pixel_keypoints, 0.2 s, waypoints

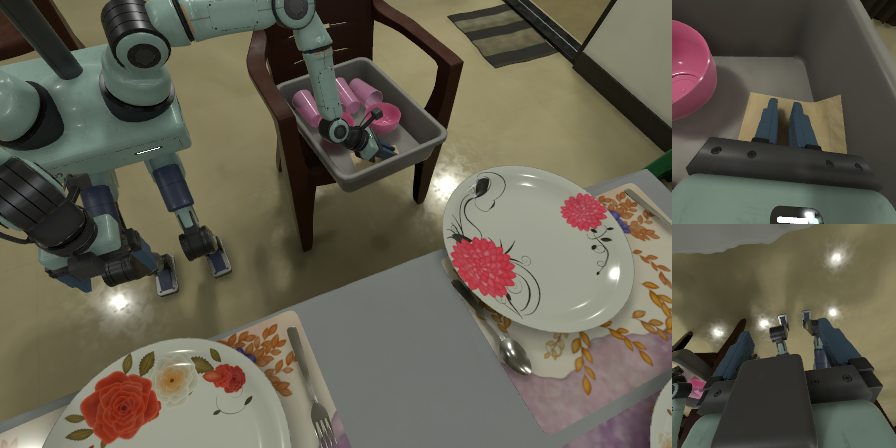R -362 78 613, -2 50 87, -92 32 -21, 94. L 167 -213 1117, 78 18 60, 25 79 -56, 20. Camera 1333, 2 -50 -87

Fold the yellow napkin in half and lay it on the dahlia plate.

R240518500 L525374504556400504552386504
